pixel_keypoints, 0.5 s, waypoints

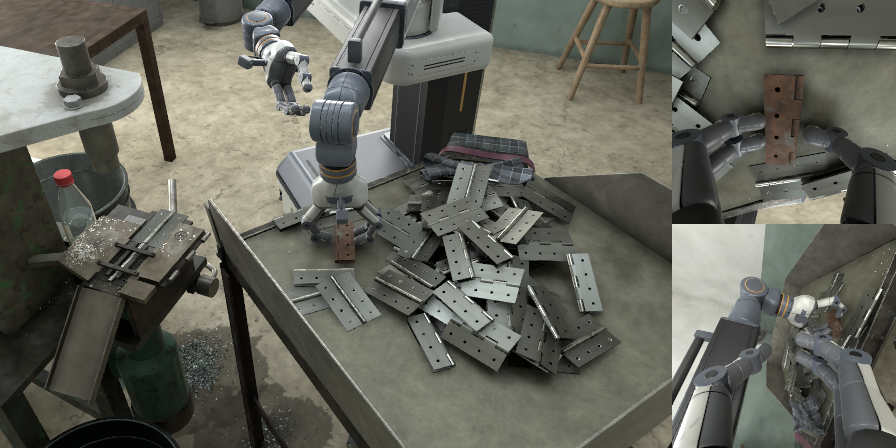R -61 -231 1112, 41 67 -62, -32 74 59, 26, tips 0 -22 145, 12 21 146, -12 21 147. L 13 29 1085, 6 75 66, -100 5 4, 36, tips 0 27 129, 12 -26 131, -12 -26 131. Camera 731, 0 -76 -65

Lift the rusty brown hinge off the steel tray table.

R443258500468294501462323499t500500500i500500500m500500500 L502443500497524500516523501t500498500i500503500m500504500
